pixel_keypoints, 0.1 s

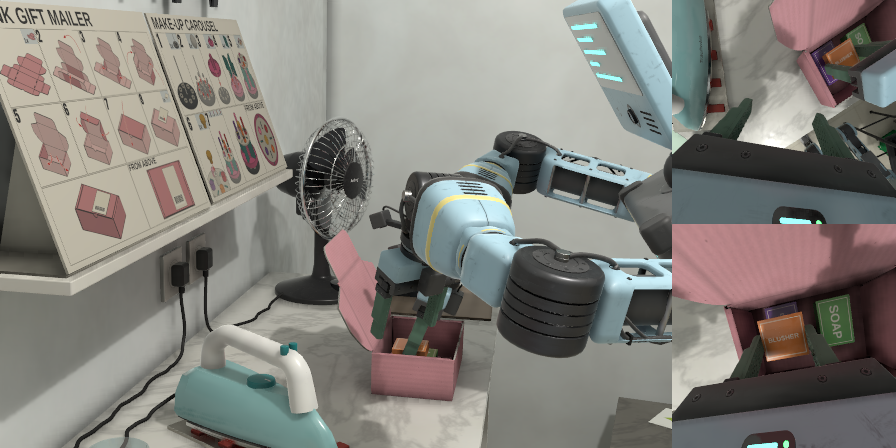R 127 199 1494, -34 90 26, 21 -20 96, 57. L 100 144 1320, -16 86 48, 84 -13 52, 85. Base. Camera 558, 1 -98 -20

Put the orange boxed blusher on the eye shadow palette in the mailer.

R602605503572710505578689502 L584542500 B500500500
